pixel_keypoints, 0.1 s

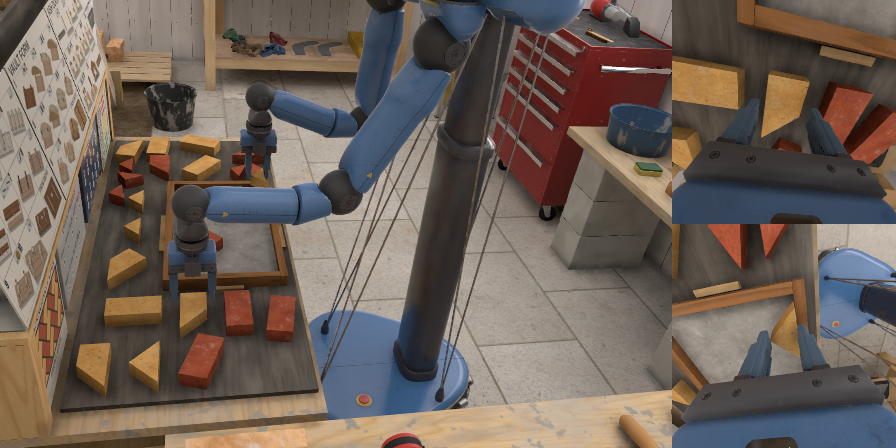R -219 -143 1780, -10 83 54, 98 -2 21, 38. L -305 148 1367, -10 83 54, 98 -2 21, 66. Base. Camera 971, 10 -83 -54

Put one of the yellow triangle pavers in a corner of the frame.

R422364500414422501428422499 L356534501378601501337604501 B500500500
